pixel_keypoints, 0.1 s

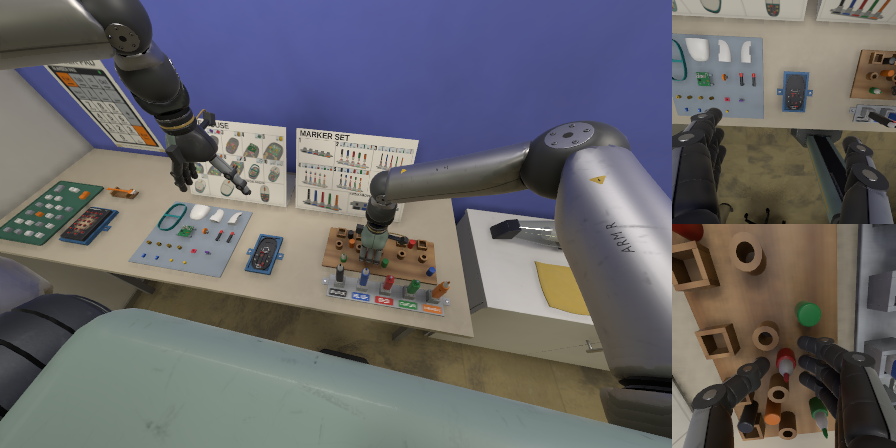R 117 93 758, 0 58 81, -26 79 -56, 31, tips 0 -25 145, 23 23 147, 0 24 147, -23 24 147. L -287 -94 533, 0 58 81, 98 17 -12, 126, tips 0 76 145, 23 -74 147, 0 -74 147, -23 -74 147. Base. Camera 706, 0 -58 -81

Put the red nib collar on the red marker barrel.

R538512507535530510531552503t500500500i500500500m500500500r500500500 L353373499 B500500500
